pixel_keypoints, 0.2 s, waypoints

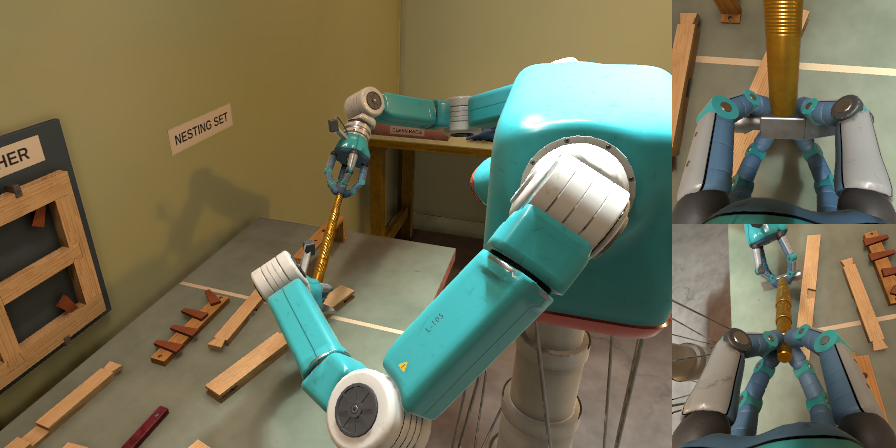R 10 -69 1109, -25 91 -33, -25 27 93, 5, tips 0 -9 122, 10 0 122, 0 10 122, -9 0 122. L -49 159 1021, 18 34 92, 84 -55 4, 28, tips 0 21 122, 21 0 121, 0 -21 121, -21 0 121. Base. Camera 1482, -4 -89 -45

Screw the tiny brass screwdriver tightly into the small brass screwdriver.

R517375500503446503505452497t500517488i473500479m500474480r527500479 L458601498481613499466627499t502472482i461508467m510529481r530510479 B500500500
